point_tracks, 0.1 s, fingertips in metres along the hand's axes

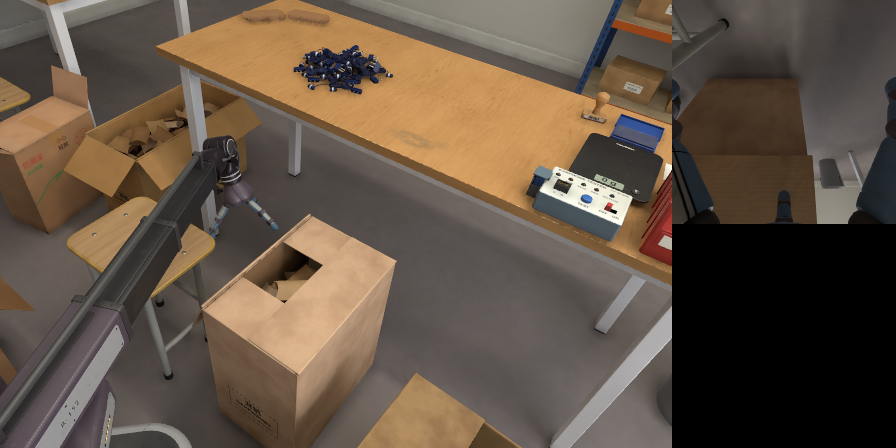R -252 7 1453, 24 84 49, 89 -39 24, 142, tips 0 -109 127, 94 54 130, -94 55 129. Camera 1392, 7 -73 -68
0: (235.0, 189.5, 1.394)
1: (222.6, 236.4, 1.433)
2: (274.2, 214.6, 1.472)
3 thumb: (0.000, -0.109, 0.127)
4 index: (0.094, 0.054, 0.130)
5 middle: (-0.094, 0.055, 0.129)

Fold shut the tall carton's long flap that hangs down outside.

0: (235.6, 197.1, 1.413)
1: (223.3, 243.2, 1.452)
2: (274.3, 221.5, 1.491)
3 thumb: (0.000, -0.108, 0.127)
4 index: (0.095, 0.055, 0.128)
5 middle: (-0.095, 0.055, 0.128)
